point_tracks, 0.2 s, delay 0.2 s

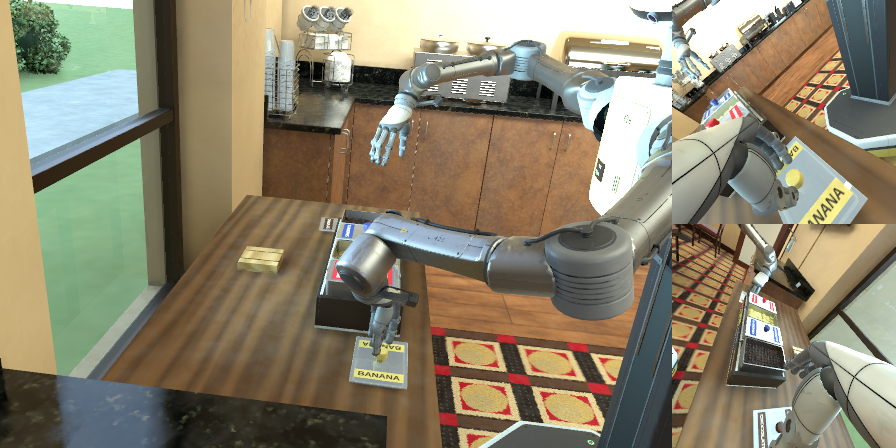R 165 -192 1669, -7 93 36, -59 26 -77, 104, tips 8 -13 131, 24 113 135, 7 115 134, -11 115 130. L 87 226 1109, -7 93 36, -38 31 -87, 32, tips 15 -26 134, 25 -74 136, 6 -75 135, -12 -75 131. Base. Camera 660, 7 -93 -37
0: (396.8, 114.6, 1.626)
1: (402.9, 152.7, 1.717)
2: (381.0, 159.8, 1.622)
3: (0.008, -0.013, 0.131)
4: (0.024, 0.113, 0.135)
5: (0.007, 0.115, 0.134)
6: (-0.011, 0.115, 0.130)
10: (387.2, 285.2, 1.065)
11: (376.2, 347.8, 1.086)
12: (384.6, 334.6, 1.131)
13: (0.015, -0.026, 0.134)
14: (0.025, -0.074, 0.136)
15: (0.006, -0.075, 0.135)
16: (-0.012, -0.075, 0.131)
base: (0.000, 0.000, 0.000)

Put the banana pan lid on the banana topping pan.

0: (396.6, 114.7, 1.626)
1: (402.7, 152.8, 1.717)
2: (380.7, 160.0, 1.622)
3: (0.009, -0.013, 0.132)
4: (0.024, 0.115, 0.134)
6: (-0.011, 0.116, 0.130)
10: (386.7, 293.8, 1.073)
11: (377.0, 354.0, 1.100)
12: (383.2, 344.0, 1.133)
13: (0.015, -0.032, 0.134)
14: (0.025, -0.064, 0.136)
15: (0.006, -0.067, 0.135)
16: (-0.012, -0.067, 0.131)
